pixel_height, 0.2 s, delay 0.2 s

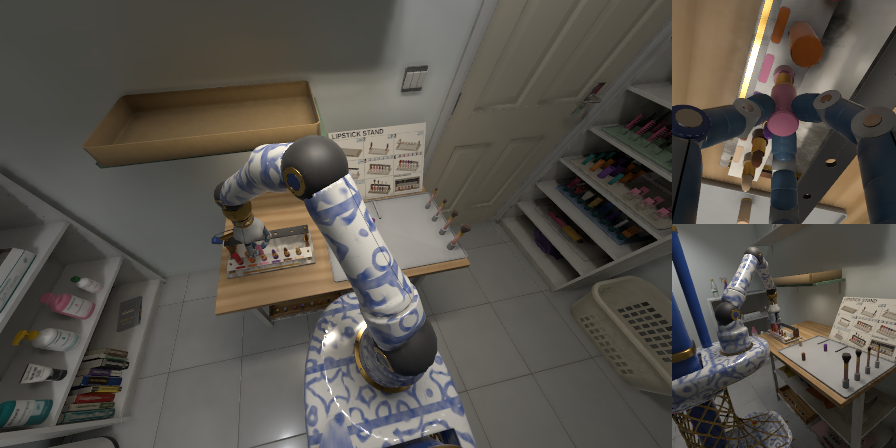R -263 656 386, -1 100 -1, -2 1 100, 14, tips 0 -16 146, 13 7 146, -13 8 146. Base. Head -11 54. Camera 771, 0 80 59, 100 0 0

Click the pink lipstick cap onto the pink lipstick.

R258248104500500500486t500518490i479488485m522487486 B500500500 E500500
